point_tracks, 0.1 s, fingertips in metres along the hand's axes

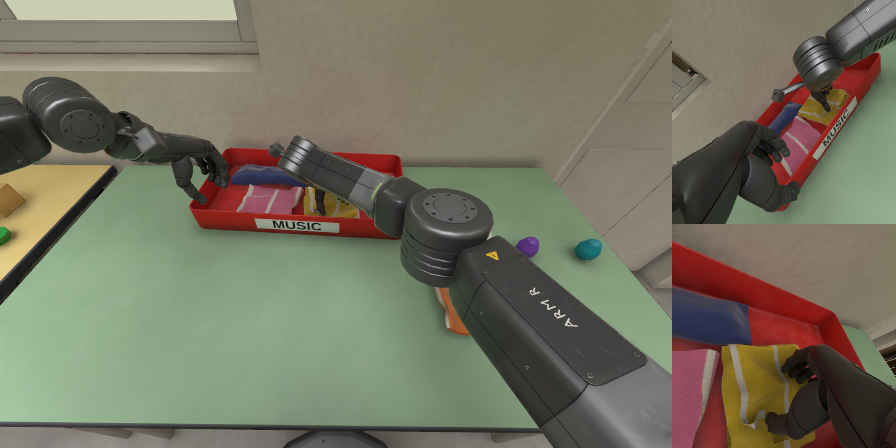R -12 -52 726, 0 69 72, 64 -55 53, 59, tips 15 13 124, 21 87 125, 4 87 125, -12 85 122, -28 86 109. L -239 -67 527, 8 67 74, -47 68 -56, 35, tips 15 -22 124, 21 -72 125, 4 -72 125, -13 -73 122, -27 -75 109. Base. Head 0 40. Camera 517, 0 -68 -73
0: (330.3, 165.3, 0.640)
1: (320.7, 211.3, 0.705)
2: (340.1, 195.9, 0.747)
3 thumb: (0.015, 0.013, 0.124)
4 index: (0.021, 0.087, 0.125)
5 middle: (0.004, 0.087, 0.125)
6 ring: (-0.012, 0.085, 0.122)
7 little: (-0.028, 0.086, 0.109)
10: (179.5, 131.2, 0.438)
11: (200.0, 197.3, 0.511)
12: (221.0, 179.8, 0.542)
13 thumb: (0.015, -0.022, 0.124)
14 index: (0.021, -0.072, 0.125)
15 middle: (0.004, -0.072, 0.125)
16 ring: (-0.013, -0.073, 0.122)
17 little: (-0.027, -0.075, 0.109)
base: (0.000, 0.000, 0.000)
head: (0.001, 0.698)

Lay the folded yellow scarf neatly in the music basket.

0: (330.5, 166.2, 0.641)
1: (322.6, 210.5, 0.711)
2: (338.2, 198.3, 0.745)
3 thumb: (0.015, 0.022, 0.123)
4 index: (0.021, 0.081, 0.125)
5 middle: (0.004, 0.083, 0.125)
6 ring: (-0.012, 0.080, 0.122)
7 little: (-0.028, 0.082, 0.109)
10: (179.7, 131.2, 0.438)
11: (200.1, 197.3, 0.511)
12: (221.1, 179.7, 0.542)
13 thumb: (0.015, -0.021, 0.124)
